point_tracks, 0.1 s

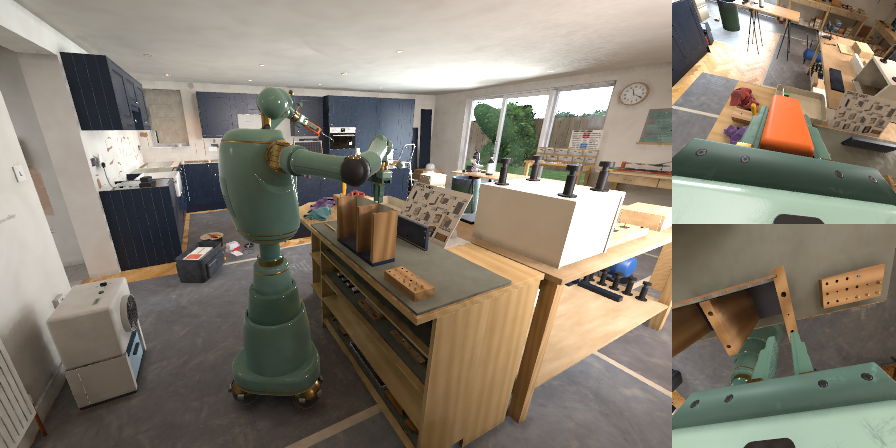R 174 -102 1149, 1 94 33, 43 29 -85, 19. L -145 -615 1790, 79 32 53, 44 31 -84, 42. Base. Camera 1431, -1 -95 -32
0: (378.4, 168.7, 1.109)
1: (374.7, 197.1, 1.166)
2: (380.0, 199.2, 1.132)
10: (296.3, 117.0, 1.727)
11: (314.2, 126.9, 1.764)
12: (310.6, 126.7, 1.816)
base: (0.000, 0.000, 0.000)

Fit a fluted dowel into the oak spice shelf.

0: (389.0, 171.3, 1.057)
1: (384.6, 201.1, 1.112)
2: (390.6, 203.3, 1.078)
10: (296.2, 116.9, 1.726)
11: (313.9, 126.7, 1.768)
12: (310.9, 126.6, 1.811)
